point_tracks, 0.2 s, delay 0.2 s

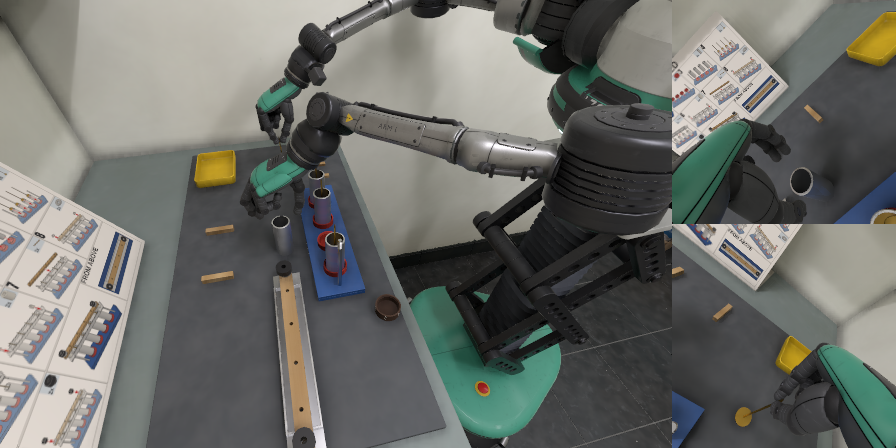R -137 -205 786, 0 71 71, -98 15 -15, 0, tips 15 38 124, 17 53 126, 7 43 72, -10 40 64, -22 39 58. L -109 -28 623, 0 70 71, 100 -3 4, 55, tips 15 -12 125, 24 -82 125, 6 -81 125, -10 -40 66, -21 -39 59. Base. Camera 551, 0 -70 -71
0: (270.7, 87.0, 0.701)
1: (281.8, 136.8, 0.788)
2: (273.4, 137.7, 0.785)
3: (0.015, 0.038, 0.124)
4: (0.017, 0.053, 0.126)
5: (0.007, 0.043, 0.072)
6: (-0.010, 0.040, 0.064)
7: (-0.022, 0.039, 0.058)
10: (268.6, 154.1, 0.538)
11: (297.3, 207.7, 0.624)
12: (257.6, 208.9, 0.622)
13: (0.015, -0.012, 0.125)
14: (0.024, -0.082, 0.125)
15: (0.006, -0.081, 0.125)
16: (-0.010, -0.040, 0.066)
17: (-0.021, -0.039, 0.059)
base: (0.000, 0.000, 0.000)

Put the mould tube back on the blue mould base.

0: (270.8, 87.0, 0.701)
1: (281.9, 136.8, 0.788)
2: (273.5, 137.8, 0.785)
3: (0.015, 0.040, 0.124)
4: (0.017, 0.051, 0.125)
7: (-0.021, 0.039, 0.058)
10: (268.4, 158.4, 0.543)
11: (296.8, 210.7, 0.630)
12: (257.2, 212.2, 0.627)
13: (0.015, -0.011, 0.125)
15: (0.006, -0.082, 0.125)
16: (-0.010, -0.041, 0.065)
17: (-0.021, -0.040, 0.059)
